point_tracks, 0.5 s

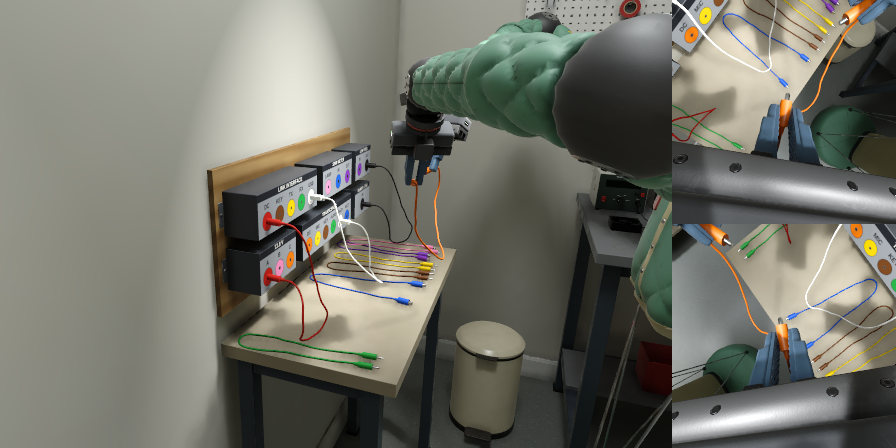R 214 -134 1122, -33 94 -4, -71 -22 66, 12. L 157 -92 988, -3 71 71, 100 0 3, 12. Base. Camera 1321, 1 -95 -30
0: (445.6, 115.2, 1.127)
1: (434.7, 165.2, 1.111)
2: (422.9, 163.3, 1.132)
10: (421.9, 126.4, 0.903)
11: (420.8, 177.0, 0.988)
12: (405.1, 177.0, 0.987)
base: (0.000, 0.000, 0.000)

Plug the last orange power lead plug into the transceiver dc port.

0: (452.2, 119.6, 1.084)
1: (421.8, 166.0, 1.099)
2: (419.4, 164.3, 1.118)
10: (419.6, 134.7, 0.887)
11: (393.8, 181.9, 0.971)
12: (386.9, 183.4, 0.959)
base: (0.000, 0.000, 0.001)
